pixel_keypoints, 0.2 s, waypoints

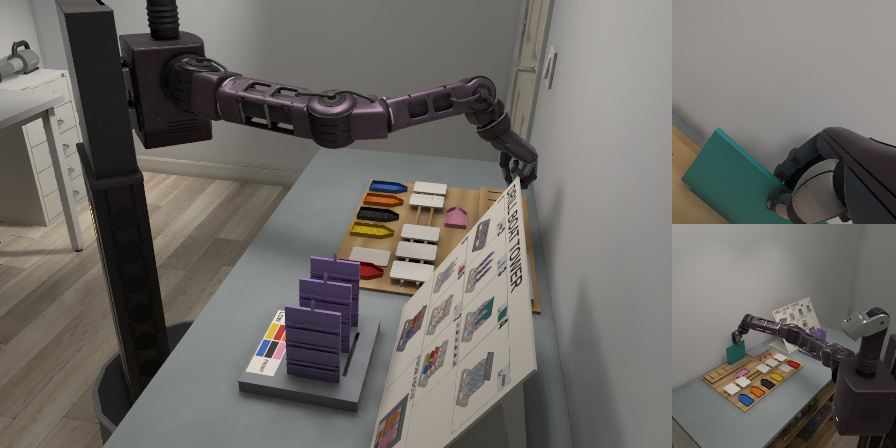R 351 -79 1148, 0 88 47, 97 11 -20, 1, tips 13 33 104, 20 46 105, 5 46 105, -9 35 47, -18 34 43. Base. Camera 1419, 1 -88 -47

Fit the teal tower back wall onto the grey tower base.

R685332494672420494680421495t501511496i499494498m500495498r500500500l500500500
